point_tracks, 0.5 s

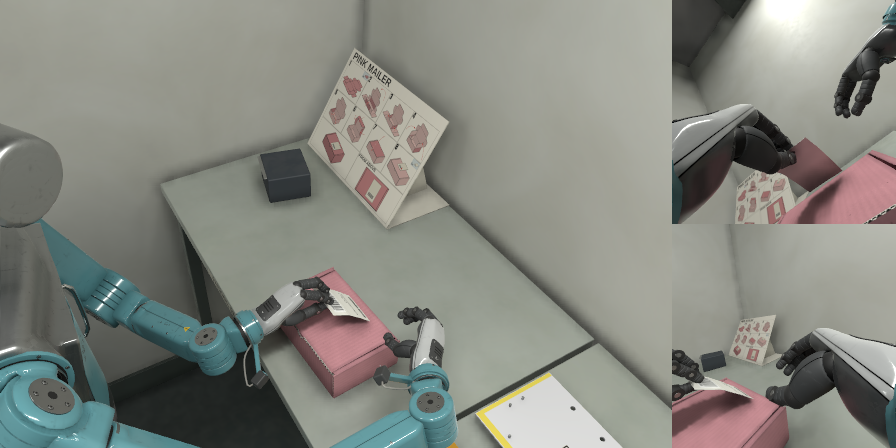R 111 185 1126, -46 -8 88, 63 -73 27, 30, tips 15 24 125, 21 69 126, 4 70 125. L -20 144 1170, 74 3 68, -39 83 39, 0, tips 15 -41 124, 20 -51 125, 4 -53 125. Base. Camera 1037, 0 -75 -66
0: (437.7, 343.5, 1.020)
1: (388.3, 337.7, 1.120)
2: (405.4, 315.9, 1.133)
3: (0.015, 0.024, 0.125)
4: (0.021, 0.069, 0.126)
5: (0.004, 0.070, 0.125)
10: (272.3, 304.3, 1.089)
11: (322.2, 304.7, 1.174)
12: (326.3, 296.3, 1.166)
13: (0.015, -0.041, 0.124)
14: (0.020, -0.051, 0.125)
15: (0.004, -0.053, 0.125)
base: (0.000, 0.000, 0.000)

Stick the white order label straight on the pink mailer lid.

0: (413.9, 323.4, 1.070)
1: (368.2, 320.0, 1.169)
2: (384.6, 299.1, 1.182)
3: (0.015, 0.025, 0.124)
4: (0.021, 0.069, 0.125)
5: (0.004, 0.069, 0.125)
10: (270.8, 319.2, 1.109)
11: (319.8, 318.5, 1.194)
12: (323.8, 310.2, 1.187)
13: (0.016, -0.049, 0.121)
14: (0.020, -0.044, 0.122)
15: (0.004, -0.051, 0.124)
